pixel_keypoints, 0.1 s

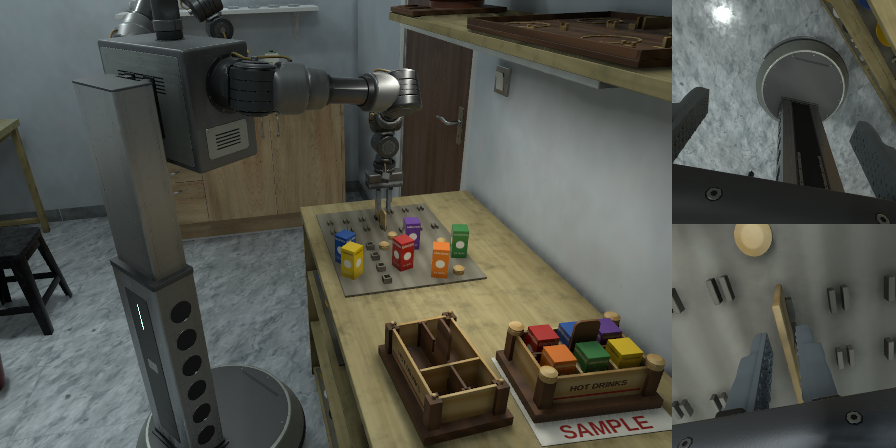R 154 -57 1602, 3 89 45, -98 11 -15, 20. L -340 -392 1565, 2 89 46, 76 28 -58, 110. Base. Camera 770, -2 -89 -46

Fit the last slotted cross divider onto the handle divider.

R547425503 L387255500 B500500500
